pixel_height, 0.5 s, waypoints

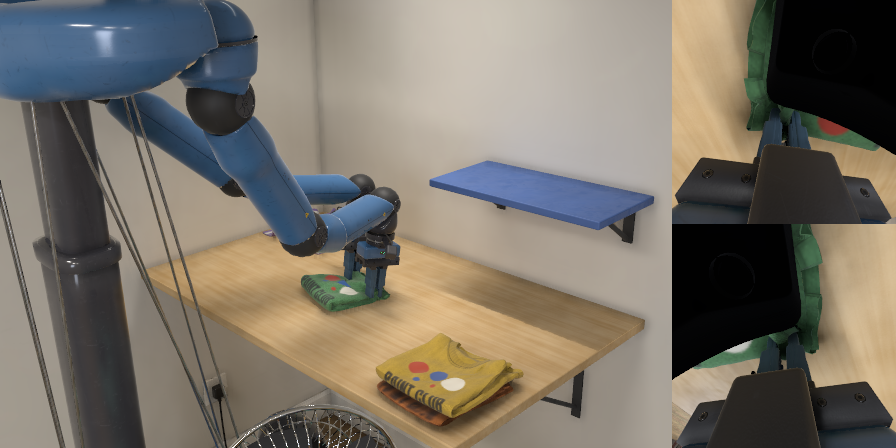R 61 794 1689, -13 99 -6, 90 14 41, 11. L 11 794 1798, -12 99 -7, -90 -14 -41, 11. Base. Camera 815, -1 34 94, 100 4 0

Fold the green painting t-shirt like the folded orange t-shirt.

R373290021505500487515 L351273019506500489515 B500500500
